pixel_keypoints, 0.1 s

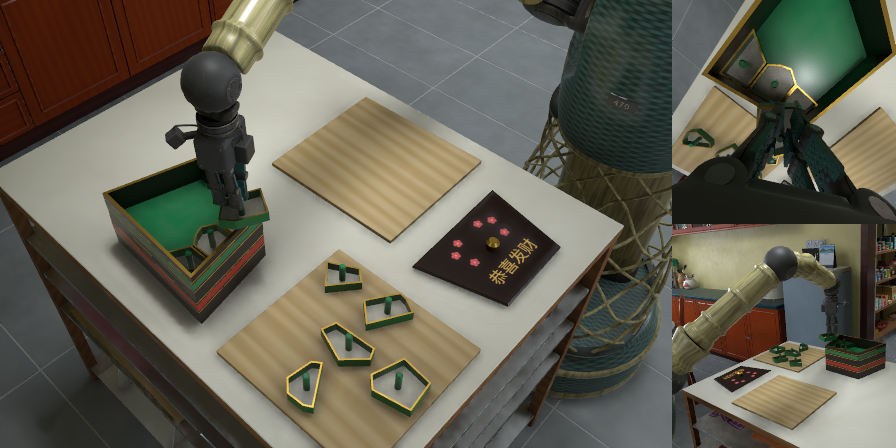R -178 -50 1188, 1 66 75, 30 -71 63, 11. Base. Camera 1049, 0 -67 -74

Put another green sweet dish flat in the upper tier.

R374365509382450511385438506 B500500500
